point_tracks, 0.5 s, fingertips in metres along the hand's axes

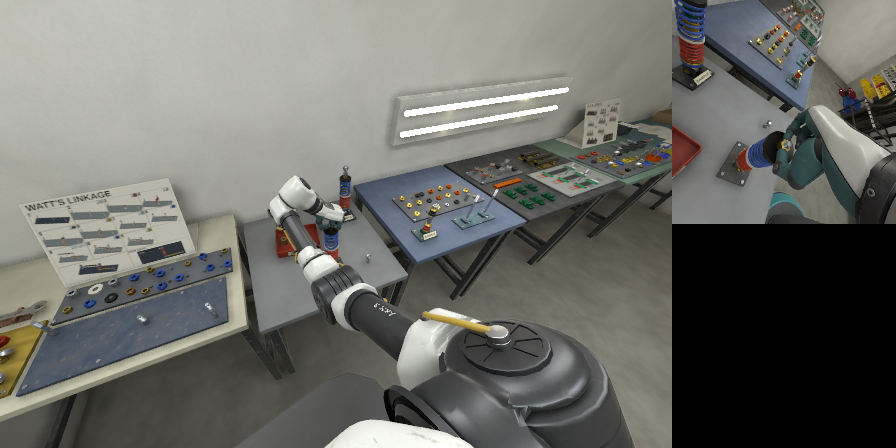R -16 17 799, 0 73 68, 94 -24 25, 5, tips 18 33 106, 18 60 108, 7 45 62, -10 43 56, -22 42 51. Base. Head -32 43. Camera 806, 0 -73 -68
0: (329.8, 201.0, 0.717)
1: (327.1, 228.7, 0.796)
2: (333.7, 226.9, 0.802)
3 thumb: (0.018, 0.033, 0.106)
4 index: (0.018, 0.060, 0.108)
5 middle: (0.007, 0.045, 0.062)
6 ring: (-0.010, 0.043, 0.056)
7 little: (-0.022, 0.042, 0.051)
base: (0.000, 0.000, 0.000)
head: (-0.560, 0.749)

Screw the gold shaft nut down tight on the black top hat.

0: (329.8, 200.9, 0.718)
1: (326.5, 230.3, 0.790)
2: (333.8, 225.4, 0.809)
3 thumb: (0.017, 0.026, 0.107)
4 index: (0.017, 0.070, 0.108)
5 middle: (0.007, 0.043, 0.069)
6 ring: (-0.010, 0.041, 0.062)
7 little: (-0.022, 0.041, 0.054)
head: (-0.558, 0.749)
